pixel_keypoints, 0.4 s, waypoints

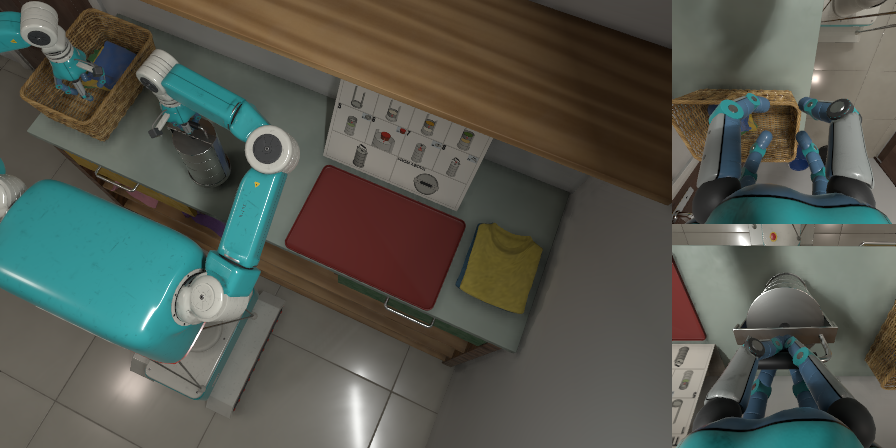R -359 -238 1228, 1 34 94, -35 -88 32, 0, tips 0 -5 123, 4 0 127, 0 5 127, -5 0 124. L -616 -339 1244, -1 35 94, 36 87 -32, 46, tips 0 30 123, 29 0 123, 0 -29 123, -30 0 123. Base. Camera 1330, 0 -34 -94

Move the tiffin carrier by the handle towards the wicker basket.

R339314503355362502352348504t501528477i448500420m500448420r539502461 L228247500254312499249277501t500501500i500500500m500500500r500500500
